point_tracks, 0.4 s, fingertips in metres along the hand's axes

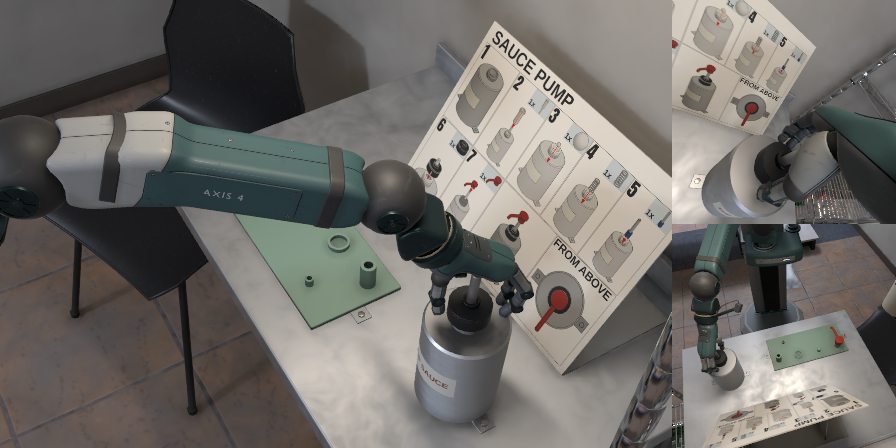R 165 95 1115, -1 67 74, 100 -4 5, 63, tips 14 6 125, 24 84 126, 6 84 125. Camera 1075, 0 -67 -74
0: (485.1, 236.6, 1.026)
1: (438.0, 304.1, 1.113)
2: (506.6, 301.0, 1.117)
3 thumb: (0.014, 0.006, 0.125)
4 index: (0.024, 0.084, 0.126)
5 middle: (0.006, 0.084, 0.125)

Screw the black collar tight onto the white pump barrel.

0: (492.1, 227.6, 1.032)
1: (446.5, 295.8, 1.119)
2: (511.3, 291.9, 1.124)
3 thumb: (0.015, 0.010, 0.125)
5 middle: (0.007, 0.083, 0.125)
